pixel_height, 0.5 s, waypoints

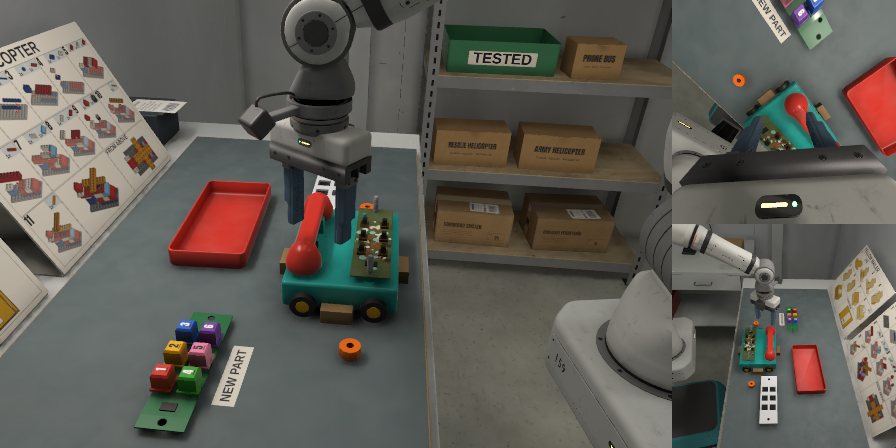R -14 330 587, 0 100 -1, -78 1 63, 62. Camera 464, 1 49 87, 100 -2 0

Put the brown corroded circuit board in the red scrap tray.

R373215104500438500500
